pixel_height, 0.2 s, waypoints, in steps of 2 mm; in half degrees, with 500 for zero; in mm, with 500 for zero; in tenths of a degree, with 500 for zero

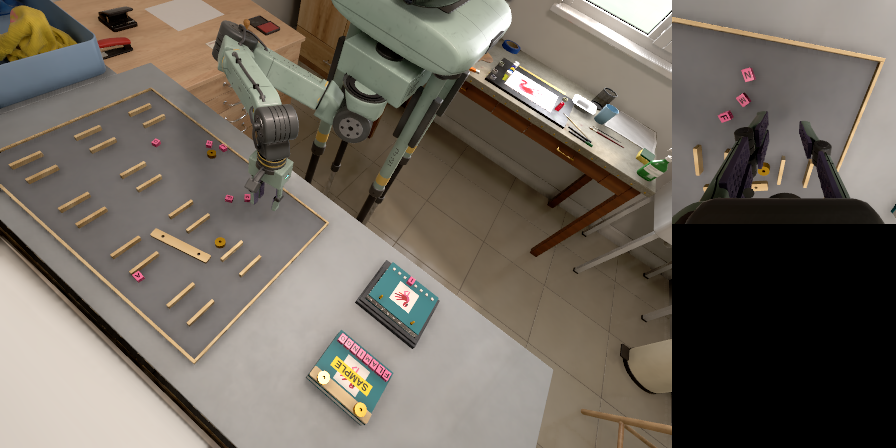R 0 685 515, 1 100 1, 90 -1 -44, 39. Base. Camera 1554, 21 80 55, 97 -26 0

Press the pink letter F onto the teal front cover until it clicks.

R245189434500472500500 B500500500
